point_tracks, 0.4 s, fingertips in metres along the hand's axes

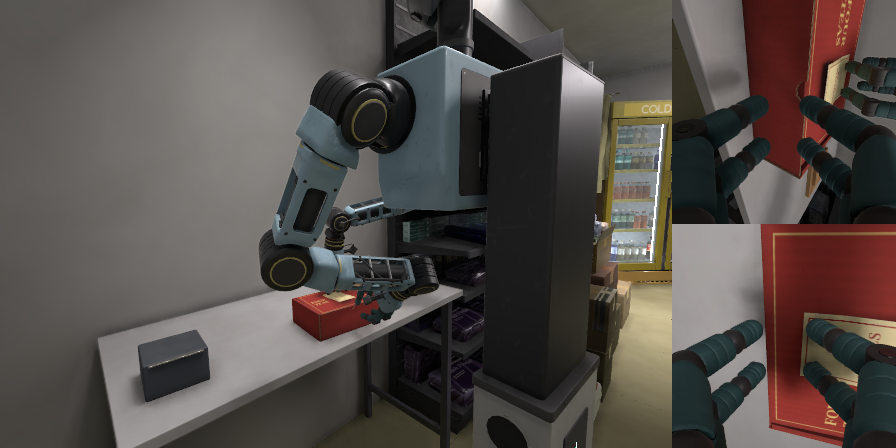R -22 197 972, -11 94 31, 58 31 -75, 30, tips 18 -23 131, 19 24 131, -19 23 131, -19 -23 131. L 84 224 831, -46 50 73, -35 -86 37, 21, tips 18 19 132, 19 -19 131, -19 -18 131, -19 19 131. Base. Camera 398, -3 -99 -11
0: (332.3, 250.2, 0.935)
1: (323.9, 281.2, 0.991)
2: (332.7, 288.5, 0.953)
3 thumb: (0.018, -0.023, 0.131)
4 index: (0.019, 0.024, 0.131)
5 middle: (-0.019, 0.023, 0.131)
6 ring: (-0.019, -0.023, 0.131)
10: (392.2, 290.5, 0.743)
11: (362.9, 298.4, 0.838)
12: (368.8, 312.9, 0.823)
13 thumb: (0.018, 0.019, 0.132)
14 index: (0.019, -0.019, 0.131)
15 middle: (-0.019, -0.018, 0.131)
16 ring: (-0.019, 0.019, 0.131)
base: (0.000, 0.000, 0.000)

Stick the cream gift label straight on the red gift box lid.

0: (333.4, 252.3, 0.934)
1: (324.5, 283.0, 0.990)
2: (333.4, 290.6, 0.952)
4 index: (0.019, 0.024, 0.132)
5 middle: (-0.019, 0.027, 0.132)
10: (386.5, 302.7, 0.764)
11: (358.6, 309.2, 0.859)
12: (364.4, 323.6, 0.844)
13 thumb: (0.018, 0.018, 0.132)
15 middle: (-0.019, -0.019, 0.131)
